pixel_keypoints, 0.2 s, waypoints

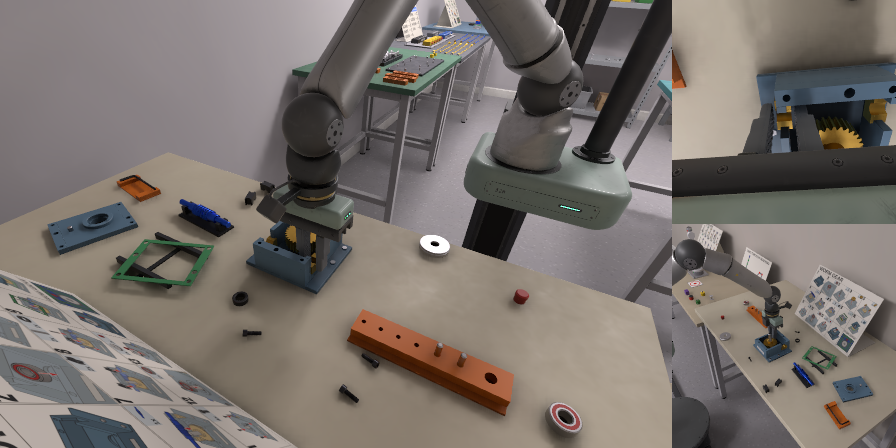R -37 57 570, -4 81 59, -88 -30 36, 21. Base. Camera 421, 4 -81 -59

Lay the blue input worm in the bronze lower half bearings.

R475457500487557500466545500 B500500500
